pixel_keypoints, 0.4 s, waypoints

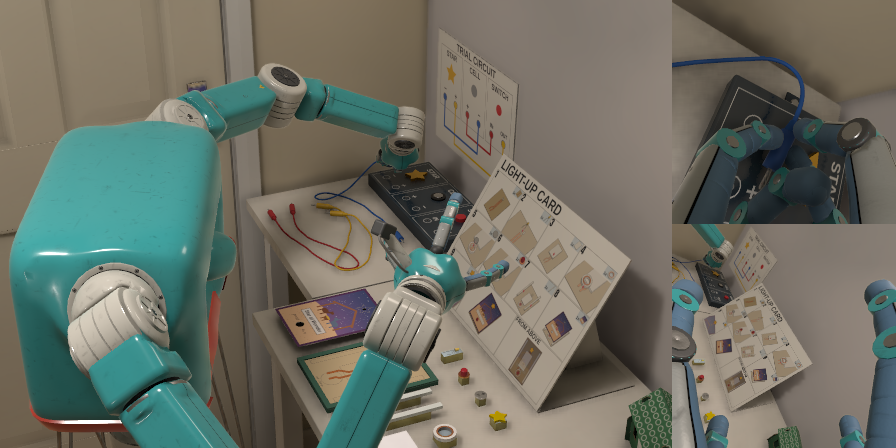R 137 36 1400, 30 -38 88, 94 24 -22, 126, tips 0 -73 123, 72 0 123, 0 72 123, -72 0 123. L 128 -133 2427, -5 27 96, -8 -96 27, 0, tips 0 18 123, 10 0 123, 0 17 79, -9 0 123. Base. Camera 1159, -2 -87 -50

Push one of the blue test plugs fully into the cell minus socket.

R585603500 L562386493556406493557420493t500500500i485500492m500500500r515500491
